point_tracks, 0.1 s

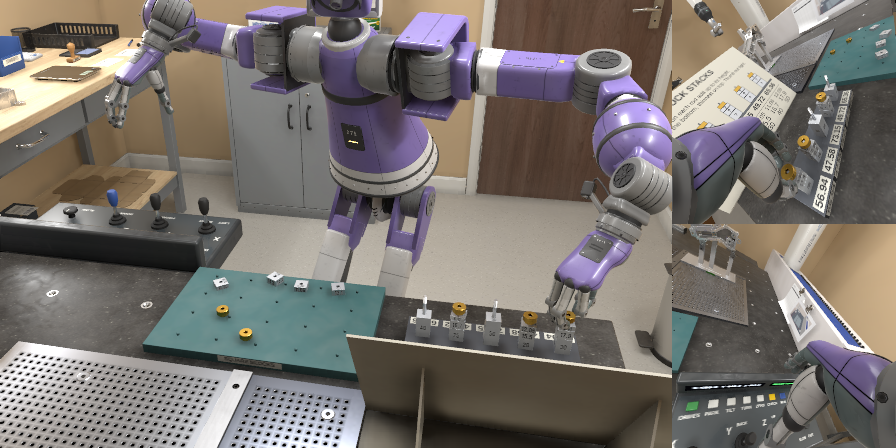R -403 -228 1295, 1 88 48, -73 34 -59, 96, tips 15 -12 123, 21 106 124, 4 106 125, -13 107 122. L 366 140 966, 2 87 49, 80 -31 52, 27, tips 15 -25 125, 23 -67 125, 6 -68 126, -10 -40 64. Camera 695, -1 -87 -48
0: (133.6, 57.1, 1.237)
1: (167.9, 108.3, 1.329)
2: (117.3, 121.1, 1.260)
3: (0.015, -0.012, 0.123)
4: (0.021, 0.106, 0.124)
5: (0.004, 0.106, 0.125)
6: (-0.013, 0.107, 0.122)
10: (582.0, 247.1, 0.907)
11: (577.3, 306.5, 0.978)
12: (559.2, 318.1, 0.953)
13: (0.015, -0.025, 0.125)
14: (0.023, -0.067, 0.125)
15: (0.006, -0.068, 0.126)
16: (-0.010, -0.040, 0.064)

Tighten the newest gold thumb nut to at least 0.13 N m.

0: (133.5, 57.0, 1.237)
1: (167.8, 108.3, 1.329)
2: (117.2, 121.0, 1.260)
10: (582.4, 246.7, 0.908)
11: (572.7, 304.6, 0.983)
12: (563.6, 319.8, 0.950)
13: (0.015, -0.025, 0.124)
16: (-0.010, -0.040, 0.066)
